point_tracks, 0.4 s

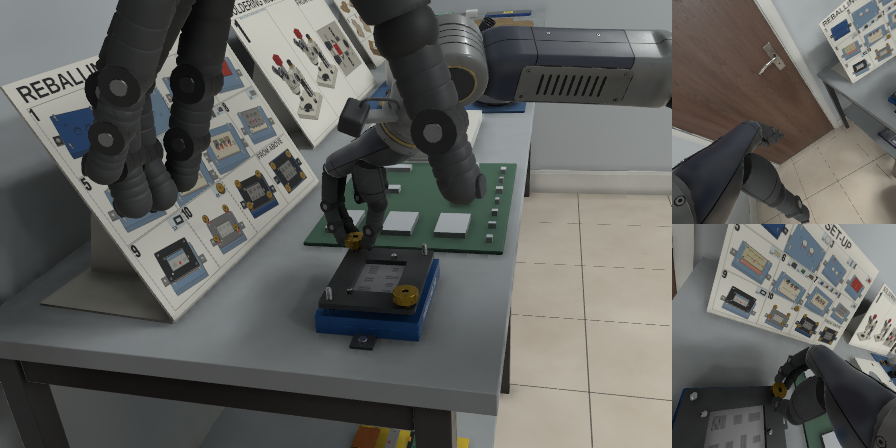R 23 11 785, 3 92 40, -69 -27 67, 16, tips 14 29 124, 24 61 125, 6 59 125, -10 43 56, -22 42 51. L -12 -21 262, 10 91 41, 95 3 -30, 96, tips 15 12 123, 21 -106 124, 4 -106 125, -13 -107 122, -28 -104 102. Base. Camera 390, -9 -91 -41
0: (353.2, 132.0, 0.738)
1: (365.9, 237.2, 0.773)
2: (344.1, 228.5, 0.797)
3: (0.014, 0.029, 0.124)
4: (0.024, 0.061, 0.125)
5: (0.006, 0.059, 0.125)
6: (-0.010, 0.043, 0.056)
7: (-0.022, 0.042, 0.051)
10: (260.2, -190.4, 0.213)
11: (455.4, 170.9, 0.245)
12: (171.6, 167.8, 0.280)
13: (0.015, 0.012, 0.123)
14: (0.021, -0.106, 0.124)
15: (0.004, -0.106, 0.125)
16: (-0.013, -0.107, 0.122)
17: (-0.028, -0.104, 0.102)
base: (0.000, 0.000, 0.000)

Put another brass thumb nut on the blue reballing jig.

0: (352.9, 131.9, 0.737)
1: (369.2, 238.6, 0.769)
2: (340.3, 227.1, 0.801)
3: (0.014, 0.022, 0.124)
4: (0.024, 0.069, 0.125)
5: (0.006, 0.068, 0.125)
6: (-0.011, 0.042, 0.057)
7: (-0.022, 0.041, 0.052)
10: (259.6, -189.8, 0.213)
11: (454.8, 171.8, 0.245)
12: (170.8, 168.4, 0.279)
